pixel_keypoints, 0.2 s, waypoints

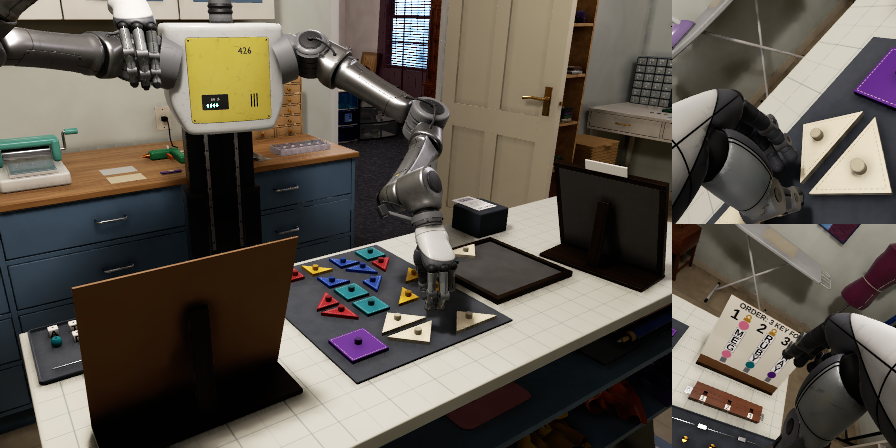R -338 -264 991, -1 93 36, 39 33 -86, 104, tips 9 -10 133, 25 112 135, 7 113 135, -11 113 131. L 190 153 1132, 0 93 36, -26 -35 90, 24, tips 15 -30 134, 26 -71 136, 7 -70 135, -11 -43 71. Base. Camera 1423, 0 -94 -35

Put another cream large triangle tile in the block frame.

R304173500309275500316285500 L589547466581620470588639462t500500500i500500500m500500500r500500500
